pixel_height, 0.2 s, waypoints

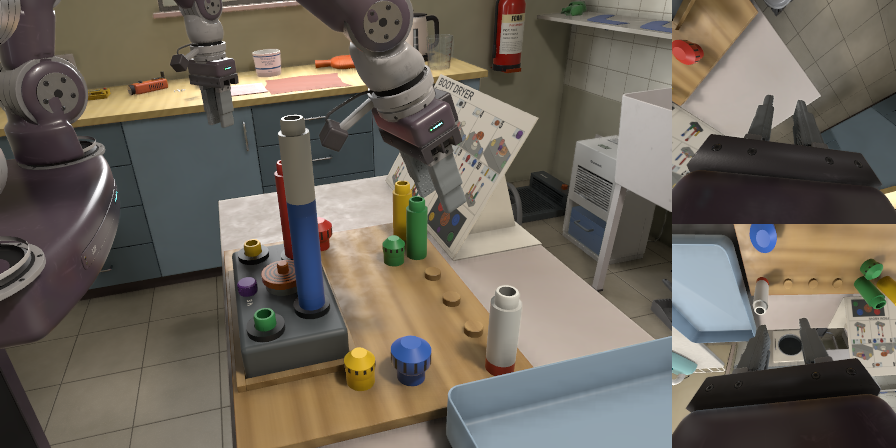R 108 260 572, 34 93 15, -41 0 91, 43. L -263 286 1060, 0 100 0, -79 0 61, 30. Base. Camera 538, -3 46 89, 100 7 0

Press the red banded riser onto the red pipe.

R469222239500503499500 L219118252500500500500
